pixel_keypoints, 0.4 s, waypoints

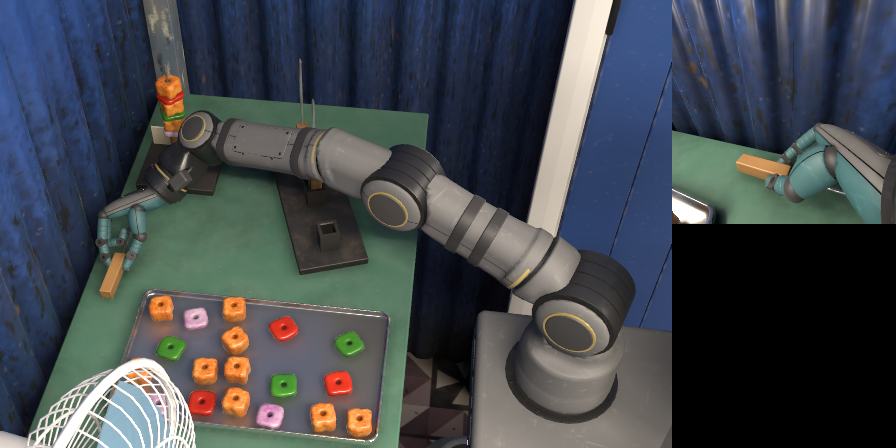R -309 54 1338, -11 99 1, -99 -11 11, 5, tips 14 26 104, 13 49 105, 6 37 56. Base. Camera 1814, 0 -68 -74

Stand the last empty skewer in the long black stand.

R318408467313535487300530488t503525489i505475487m500501497 B500500500
